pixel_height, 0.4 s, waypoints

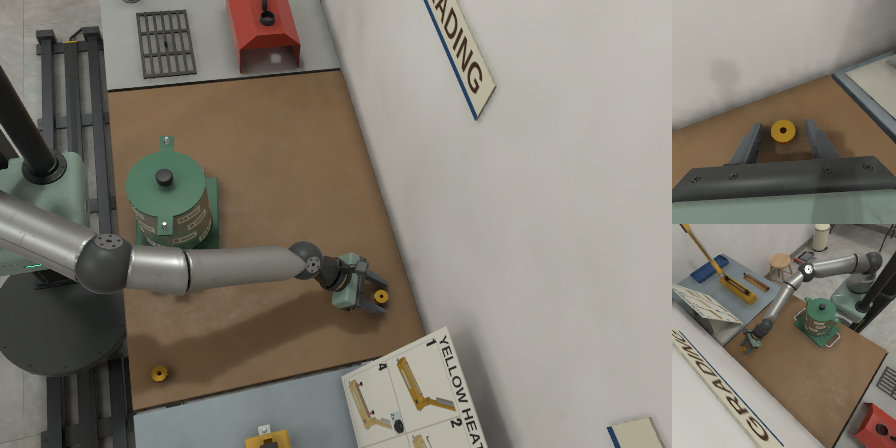R 246 1129 413, 81 59 -9, -11 0 -99, 55. Base. Camera 1149, 12 88 46, 99 -13 0

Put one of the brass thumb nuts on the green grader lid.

R380296018500500500500 B500500500
